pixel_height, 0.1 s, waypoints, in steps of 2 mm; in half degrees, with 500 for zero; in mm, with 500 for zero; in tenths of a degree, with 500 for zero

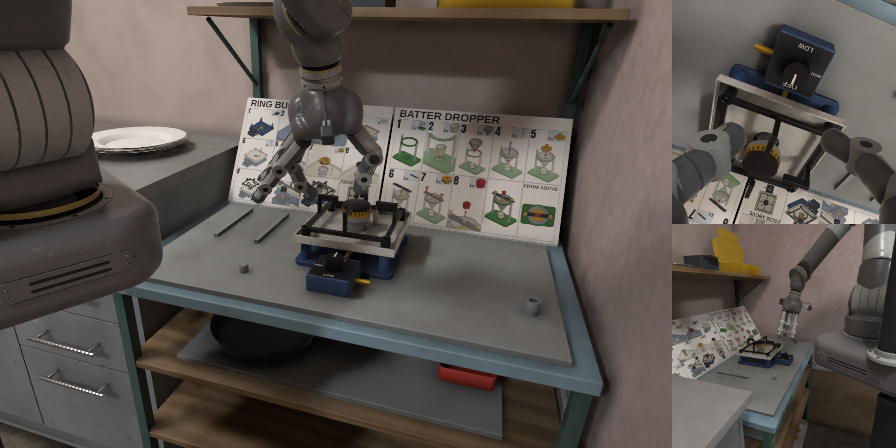R 2 244 736, 12 96 24, -99 12 2, 59, tips 0 -42 176, 30 124 157, 0 40 178, -30 122 159. Base. Camera 1231, 1 39 92, 100 -2 0

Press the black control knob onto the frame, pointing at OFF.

R334174503496507496501t500499500i500500500m500501500r500501498 B500500500
